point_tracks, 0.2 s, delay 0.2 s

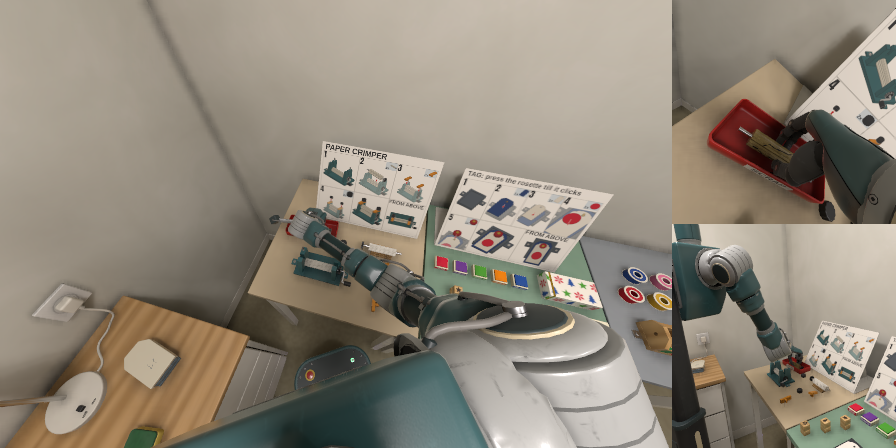R -92 14 884, 1 52 85, 17 -84 51, 22, tips 15 28 124, 23 64 125, 6 64 125, -10 42 56, -22 42 51. Base. Head -17 57. Camera 779, 0 -54 -84
0: (308.3, 209.2, 0.782)
1: (310.4, 231.2, 0.873)
2: (312.8, 222.2, 0.895)
3: (0.015, 0.028, 0.124)
4: (0.023, 0.064, 0.125)
5: (0.006, 0.064, 0.125)
6: (-0.010, 0.042, 0.056)
7: (-0.022, 0.042, 0.051)
base: (0.000, 0.000, 0.000)
head: (-0.294, 1.000)

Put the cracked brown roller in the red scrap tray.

0: (308.2, 209.3, 0.782)
1: (310.1, 231.8, 0.873)
2: (312.8, 221.8, 0.896)
3: (0.015, 0.025, 0.124)
4: (0.023, 0.067, 0.125)
5: (0.006, 0.067, 0.126)
6: (-0.010, 0.042, 0.057)
7: (-0.021, 0.041, 0.051)
